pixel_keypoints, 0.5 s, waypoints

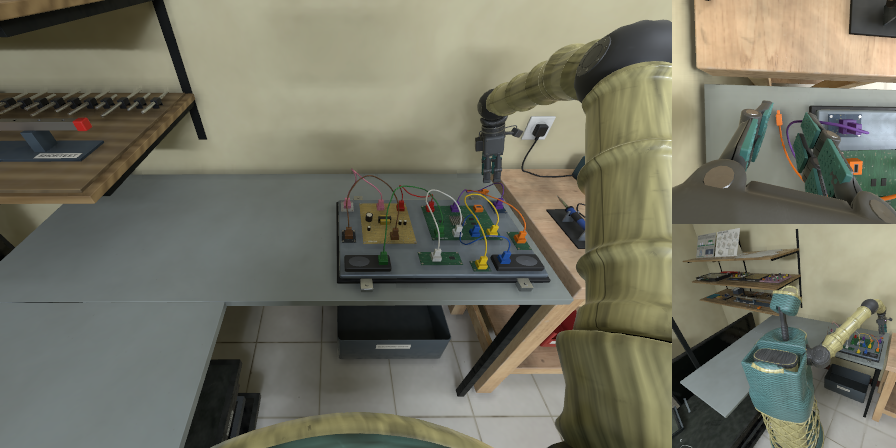R 520 -170 989, 27 77 59, -26 64 -72, 40. Base. Head -12 42. Camera 1488, 0 -74 -67

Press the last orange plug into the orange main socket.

R652392531651432528653446530 B500500500
